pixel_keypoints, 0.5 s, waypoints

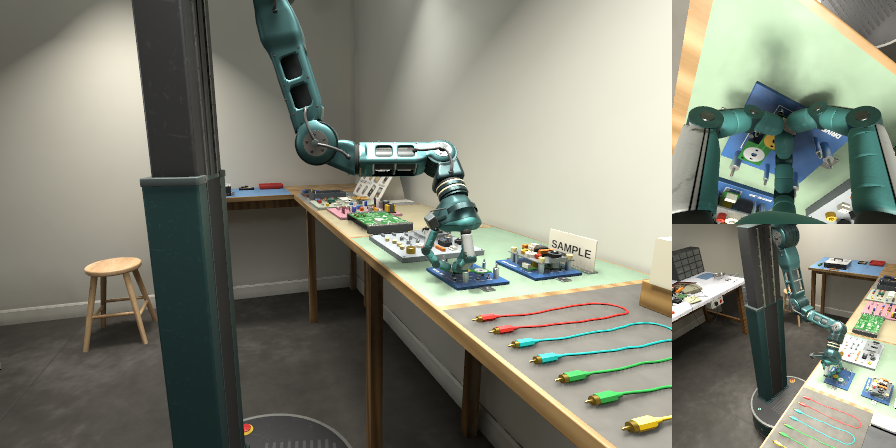R 245 100 807, 2 98 18, -25 -17 95, 7, tips 0 -10 134, 11 7 136, -11 7 136. Base. Camera 277, -2 -98 -20

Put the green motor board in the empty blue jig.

R617488498618574503613571494t500502499i490496493m510496493 B500500500
